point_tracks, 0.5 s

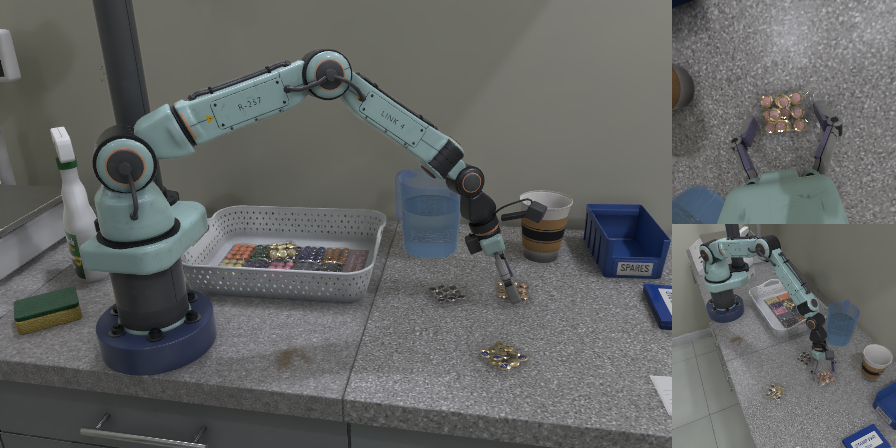R 287 100 996, 44 84 32, -11 41 -91, 71. Camera 521, -4 -91 -40
0: (483.0, 222.8, 0.958)
1: (505.9, 270.5, 1.038)
2: (514.0, 298.2, 0.955)

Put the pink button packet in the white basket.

0: (483.2, 222.5, 0.958)
1: (508.1, 277.2, 1.015)
2: (511.9, 290.1, 0.977)
